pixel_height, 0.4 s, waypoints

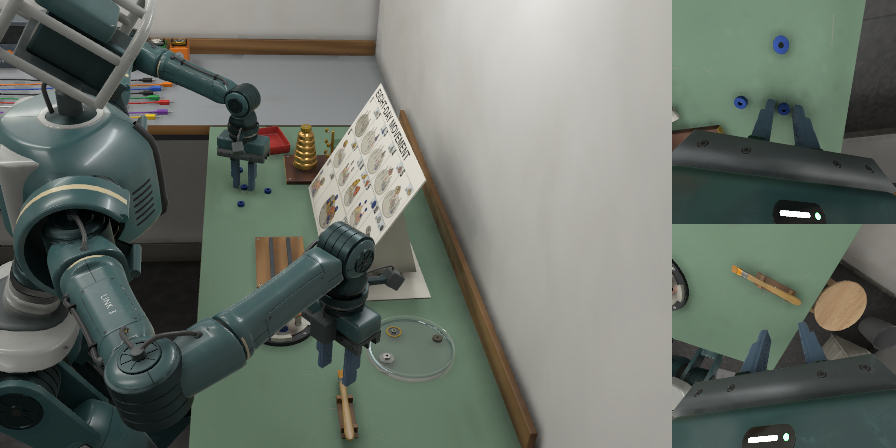R 43 794 833, 0 100 0, 70 0 -71, 40. L -165 921 1560, 0 100 -1, -96 0 27, 26. Base. Camera 935, 3 55 84, 100 -5 0

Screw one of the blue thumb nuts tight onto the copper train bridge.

L243182014500500500483 B500500500
